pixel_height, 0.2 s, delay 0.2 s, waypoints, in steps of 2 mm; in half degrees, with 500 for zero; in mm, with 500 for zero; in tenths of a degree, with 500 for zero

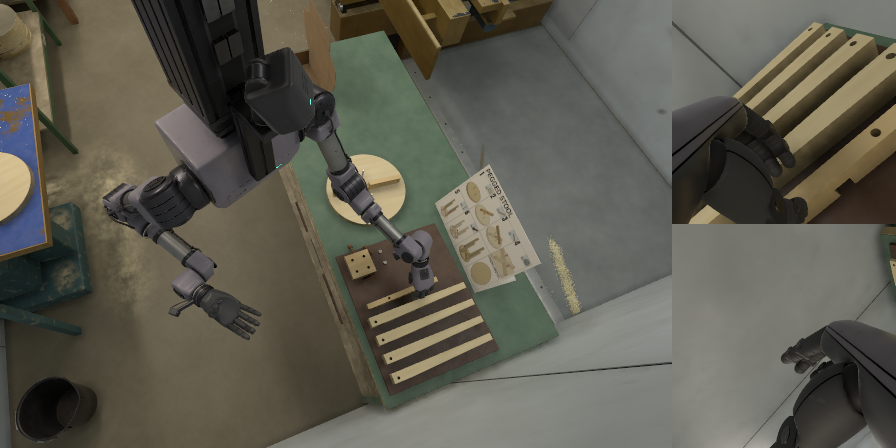R -209 1035 177, 49 -83 -28, 68 56 -47, 96, tips 15 -12 123, 26 105 124, 5 106 125, -16 106 122, -40 102 103. L 373 1462 381, 0 100 0, -27 0 96, 29, tips 15 -25 125, 22 -69 125, 5 -69 125, -13 -69 122, -33 -70 109. Base. Camera 2409, 5 92 40, 100 -5 0

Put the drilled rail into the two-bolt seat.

R232319687t500500500r500500500 L411287464500499500501t500500500i500500500m500500500r500500500l500500500 B500500500
